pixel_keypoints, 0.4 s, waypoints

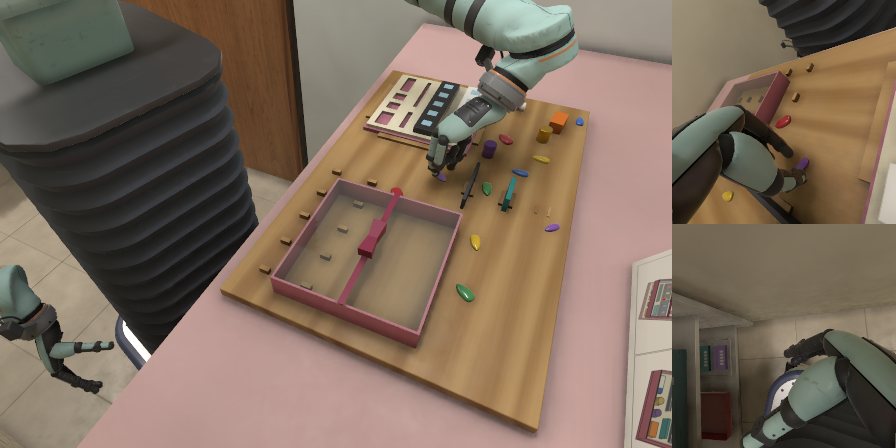R -410 250 738, 89 33 31, -42 85 33, 81, tips 13 -10 103, 18 89 104, 3 90 105. L 163 -86 636, -3 66 75, 85 -37 37, 8, tips 13 -25 105, 13 -54 105, 6 -37 62. Base. Camera 1255, -2 -67 -74

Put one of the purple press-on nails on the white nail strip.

R189688500273679500259742500t500500500i500500500m500500500 L621315520610416514593425512t500500500i499500500m500500500 B500500500
